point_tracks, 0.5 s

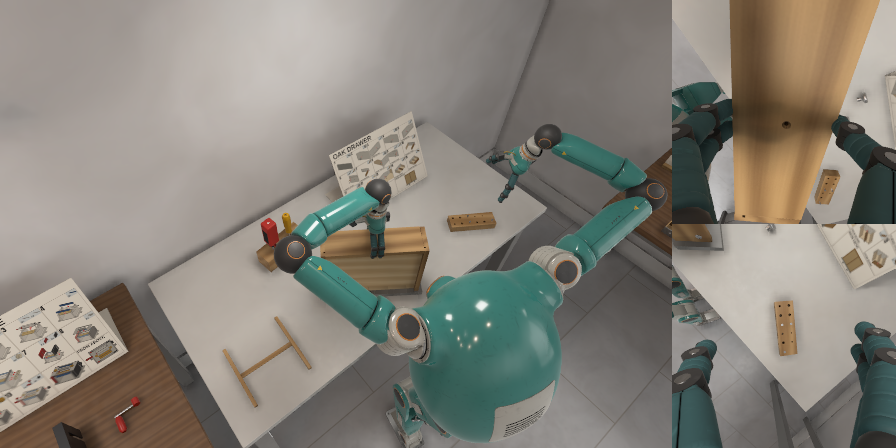R 536 -150 1432, -30 43 85, -5 -90 43, 126, tips 0 -75 145, 12 74 147, -12 74 146. L 118 53 1361, 1 60 80, -15 -79 60, 88, tips 0 53 146, 12 -51 147, -12 -53 147. Base. Camera 1403, -2 -60 -80
0: (520.1, 157.9, 1.330)
1: (500.6, 197.0, 1.401)
2: (491.5, 159.5, 1.464)
3: (0.000, -0.075, 0.145)
4: (0.012, 0.074, 0.147)
5: (-0.012, 0.074, 0.146)
10: (374.6, 216.6, 1.265)
11: (368.9, 226.3, 1.393)
12: (375.7, 254.0, 1.328)
13: (0.000, 0.053, 0.146)
14: (0.012, -0.051, 0.147)
15: (-0.012, -0.053, 0.147)
base: (0.000, 0.000, 0.000)

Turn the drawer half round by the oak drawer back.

0: (520.1, 157.8, 1.330)
1: (500.6, 196.9, 1.401)
2: (491.5, 159.5, 1.464)
3: (0.000, -0.074, 0.146)
4: (0.012, 0.074, 0.146)
10: (387.2, 212.4, 1.273)
11: (377.3, 225.3, 1.395)
12: (390.8, 247.0, 1.343)
13: (0.000, 0.001, 0.132)
14: (0.012, -0.010, 0.140)
15: (-0.012, -0.009, 0.140)
